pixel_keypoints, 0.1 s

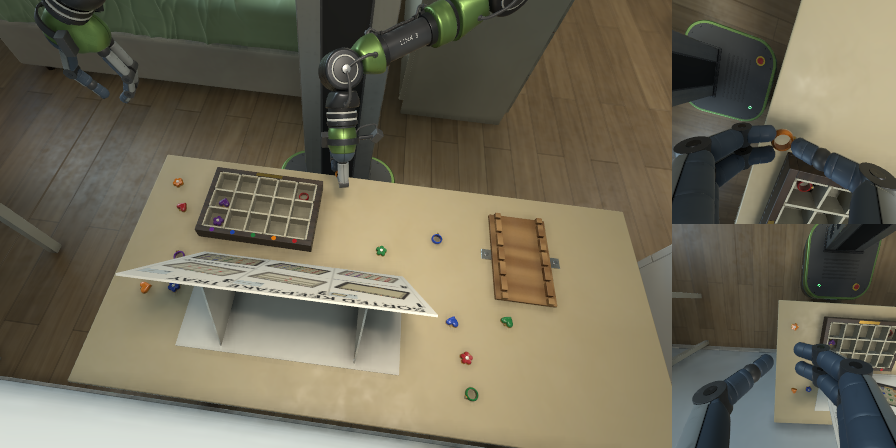R -394 -237 656, -3 48 88, 100 0 4, 22, tips 0 -20 146, 12 19 146, -12 19 146. L 10 -113 852, -2 51 86, 9 86 -51, 14, tips 0 16 129, 12 -16 130, -12 -15 131. Base. Camera 730, 3 -48 -88

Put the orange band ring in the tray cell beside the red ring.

R239204500264299500291300500t500501500i500500500m500500500 L471356482472419489473409480t500497499i500503499m500503499 B500500500
